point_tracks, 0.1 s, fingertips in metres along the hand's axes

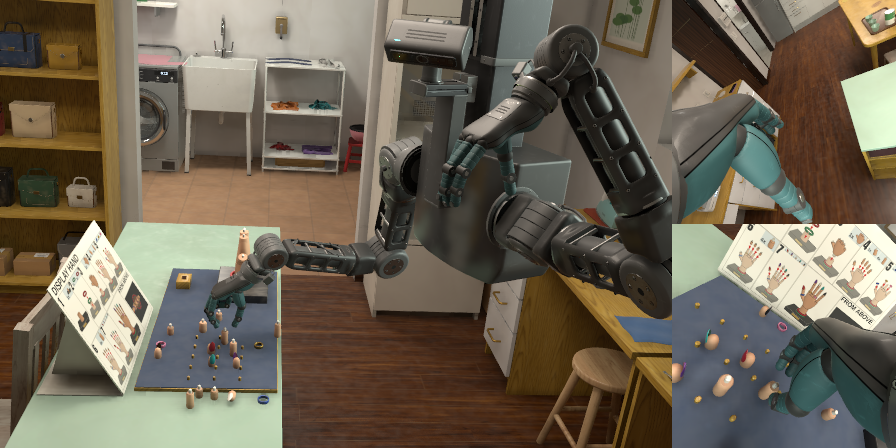R -282 251 1844, -9 93 35, -99 -5 -11, 30, tips 15 24 124, 24 69 125, 6 69 125, -10 40 66. L 205 -48 1036, -7 93 35, 89 -10 44, 96, tips 15 12 123, 21 -106 124, 4 -106 125, -13 -107 122. Base. Camera 980, 7 -93 -35
0: (226.3, 278.7, 1.801)
1: (234.5, 321.5, 1.846)
2: (214.8, 320.7, 1.841)
3 thumb: (0.015, 0.024, 0.124)
4 index: (0.024, 0.069, 0.125)
5 middle: (0.006, 0.069, 0.125)
6 ring: (-0.010, 0.040, 0.066)
10: (489.5, 107.1, 0.994)
11: (509.3, 186.7, 1.061)
12: (444.1, 193.2, 1.010)
13 thumb: (0.015, 0.012, 0.123)
14 index: (0.021, -0.106, 0.124)
15 middle: (0.004, -0.106, 0.125)
16 ring: (-0.013, -0.107, 0.122)
base: (0.000, 0.000, 0.000)

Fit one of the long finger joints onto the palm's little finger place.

0: (226.3, 285.5, 1.808)
1: (234.5, 328.0, 1.853)
2: (214.6, 327.2, 1.847)
6 ring: (-0.010, 0.041, 0.066)
10: (489.5, 107.2, 0.993)
11: (509.3, 186.8, 1.061)
12: (444.1, 193.3, 1.010)
